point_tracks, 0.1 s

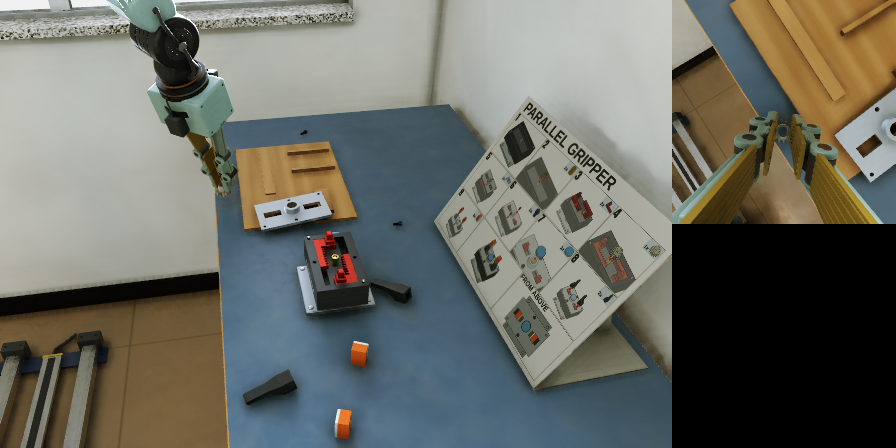R -236 -97 1205, 13 62 77, 87 30 -39, 17. Camera 710, 1 -80 -60
0: (204.1, 133.7, 1.112)
1: (214.4, 174.0, 1.212)
2: (228.7, 178.9, 1.197)

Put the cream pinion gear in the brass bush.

0: (204.6, 115.6, 1.081)
1: (219.0, 160.0, 1.177)
2: (226.6, 162.8, 1.169)
